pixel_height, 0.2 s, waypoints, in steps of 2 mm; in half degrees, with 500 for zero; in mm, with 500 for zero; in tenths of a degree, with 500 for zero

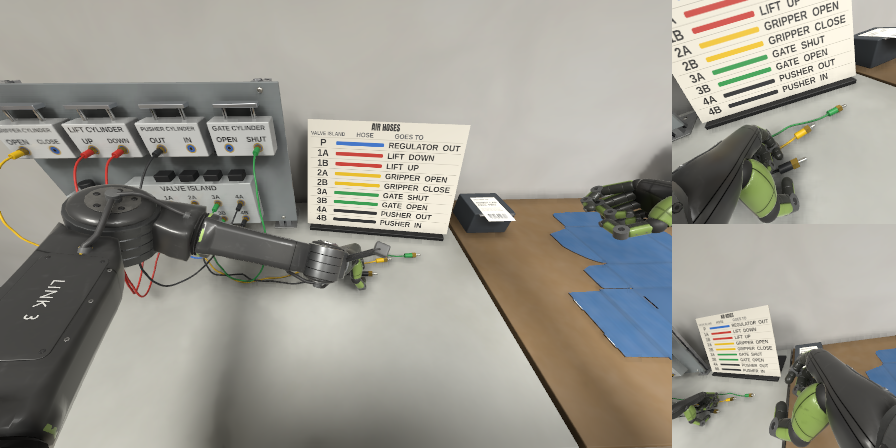R 428 255 313, -77 62 14, 17 -1 99, 15, tips 17 25 106, 17 68 107, 6 43 74, -10 40 66, -21 39 59. L 69 495 379, 38 92 -1, -4 0 -100, 15, tips 17 -26 107, 17 -68 108, 7 -43 74, -10 -41 66, -21 -39 59. Base. Camera 1342, 0 65 76, 100 0 0

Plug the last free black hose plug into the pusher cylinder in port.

R587218543500500500501t500501500i500500500m500500500r500500500l500500500 L362275423500500500493t500495500i501505500m500500500r500500500l500500500 B500500500
